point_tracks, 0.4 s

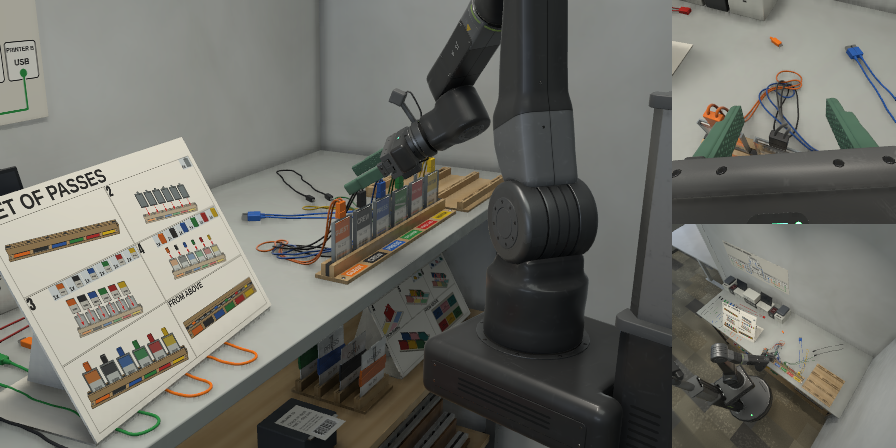R 37 -84 1434, -81 45 37, 17 -42 89, 82. Base. Camera 1413, 0 -95 -31
0: (411.4, 144.3, 1.390)
1: (351.0, 187.2, 1.388)
2: (359.4, 166.7, 1.480)
base: (0.000, 0.000, 0.000)

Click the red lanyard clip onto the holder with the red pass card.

0: (376.2, 136.0, 1.435)
1: (331.3, 191.4, 1.421)
2: (327.6, 169.0, 1.513)
